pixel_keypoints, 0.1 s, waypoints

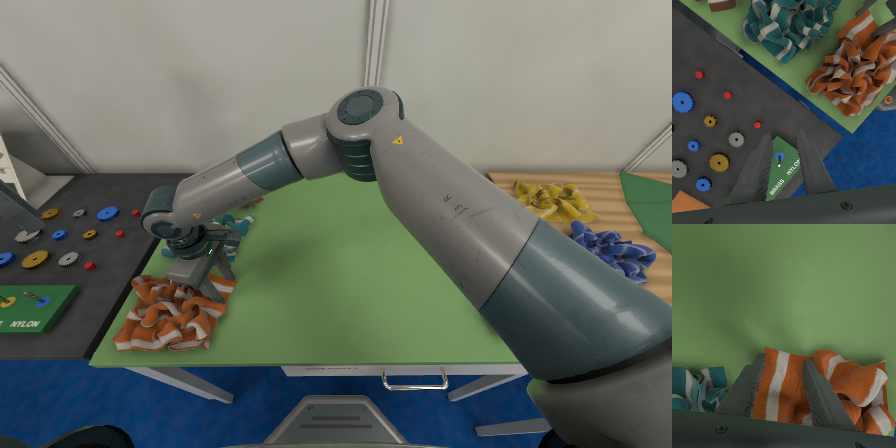R -272 154 602, 0 67 75, -16 74 -66, 50. L -568 -9 461, -1 67 75, 72 52 -46, 31. Base. Head 0 48. Camera 1367, 0 -67 -75

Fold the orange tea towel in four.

R369553507395575505382614505 L132410499198502499194481499 B500500500 E501500
